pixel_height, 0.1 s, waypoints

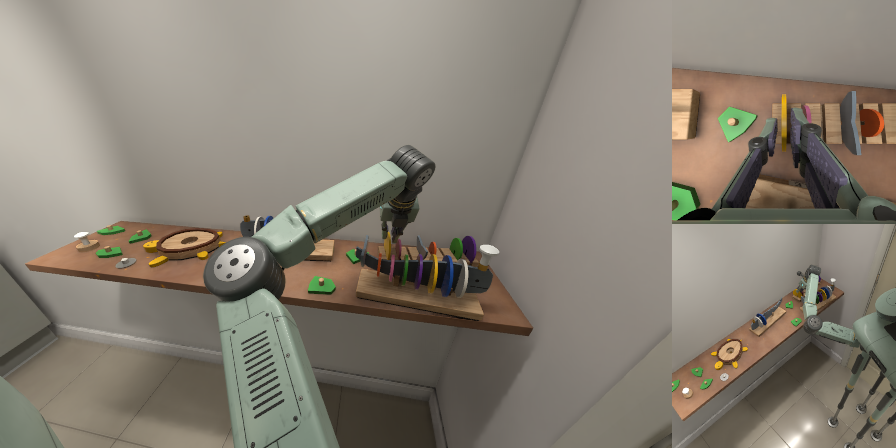R 157 328 565, 2 89 46, 100 1 -6, 16. Base. Head 30 28. Camera 427, 0 46 89, 100 0 0

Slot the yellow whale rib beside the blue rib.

R389232100499499499484 B500499500 E497500
